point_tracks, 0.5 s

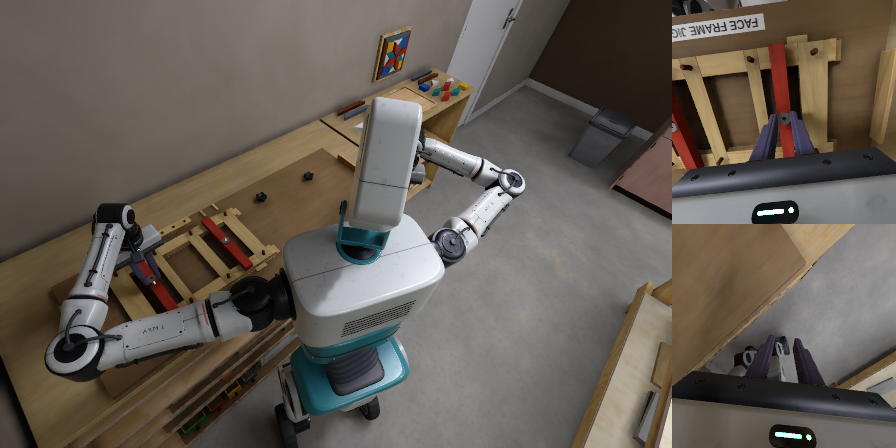R 197 -74 1182, -11 64 76, 99 12 4, 35. L -530 150 970, -10 65 76, -68 51 -53, 24. Base. Camera 984, 11 -64 -76
0: (400.2, 176.1, 1.091)
1: (383.7, 200.9, 1.181)
2: (399.3, 202.8, 1.183)
10: (135.1, 251.0, 0.879)
11: (142.0, 280.0, 0.958)
12: (156.8, 271.0, 0.981)
base: (0.000, 0.000, 0.000)

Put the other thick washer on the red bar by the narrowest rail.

0: (400.3, 176.1, 1.091)
1: (383.7, 200.9, 1.181)
2: (399.3, 202.8, 1.183)
10: (135.3, 252.0, 0.882)
11: (146.1, 278.4, 0.967)
12: (152.9, 274.3, 0.978)
